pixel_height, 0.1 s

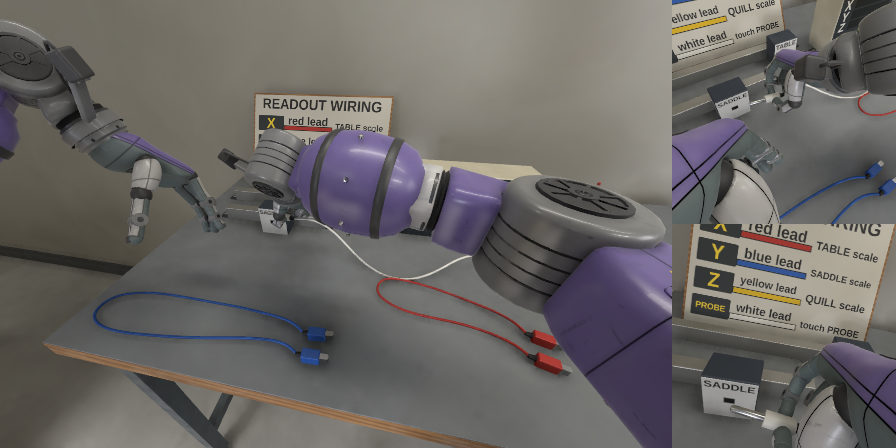R -105 293 426, -32 93 15, 42 0 91, 2, tips 19 34 106, 22 57 108, 7 45 62, -11 43 55. L -222 205 280, 27 79 -55, -41 -42 -81, 96, tips 15 12 123, 21 -106 124, 4 -106 125, -13 -107 122. Base. Camera 379, 0 58 82, 100 0 0

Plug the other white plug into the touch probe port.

R286220086500500500498t502513493i499488493m500500500r500500500 L182227174500500500500 B517471500
